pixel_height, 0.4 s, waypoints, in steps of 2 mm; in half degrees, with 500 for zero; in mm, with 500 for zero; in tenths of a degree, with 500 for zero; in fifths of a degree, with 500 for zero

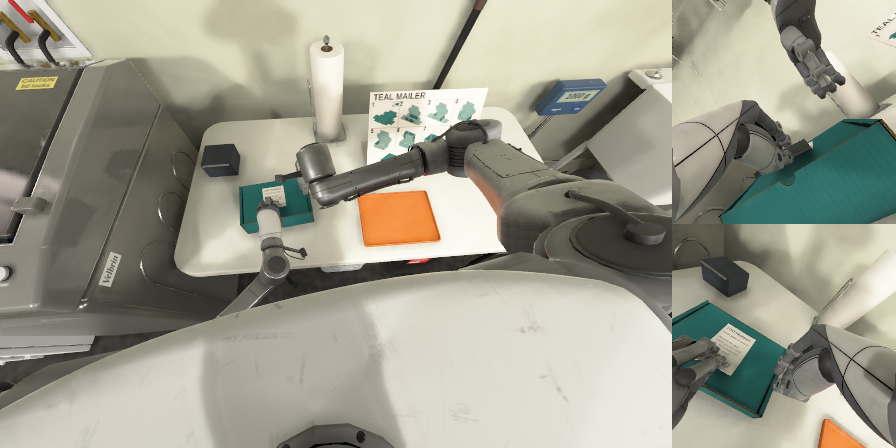R -102 608 427, -8 99 -12, -22 10 97, 5, tips 17 40 135, 25 62 135, 7 61 135, -11 62 132. L -208 662 389, -18 61 77, 14 79 -60, 0, tips 18 -46 134, 25 -57 136, 7 -59 134, -11 -54 130. Base. Head -13 64. Camera 1505, 0 90 44, 100 0 0

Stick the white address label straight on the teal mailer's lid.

R303188448t500500500i500500500m500501500r500500500 L274206421500500500500t496489496i498509497m500504498r500500499
